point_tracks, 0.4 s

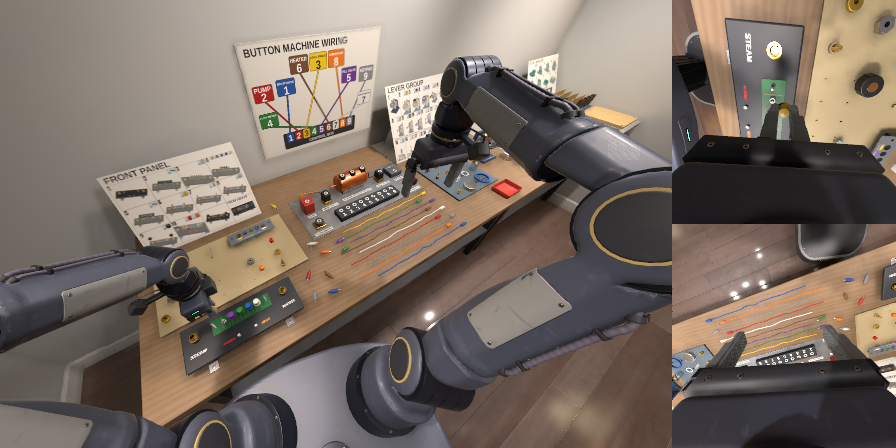R 222 -91 541, 0 66 75, -95 23 -20, 110. L -331 223 592, 0 65 76, -52 -65 56, 15. Base. Camera 704, 0 -66 -75
0: (445.2, 138.5, 0.451)
1: (449.6, 180.1, 0.554)
2: (402.9, 190.8, 0.528)
10: (187.3, 287.6, 0.501)
11: (208.4, 301.9, 0.602)
12: (211.1, 313.1, 0.583)
base: (0.000, 0.000, 0.000)

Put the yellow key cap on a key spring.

0: (445.0, 138.5, 0.451)
1: (449.4, 180.1, 0.555)
2: (402.7, 190.7, 0.529)
10: (198.5, 297.9, 0.513)
11: (217.9, 312.6, 0.610)
12: (219.7, 319.1, 0.599)
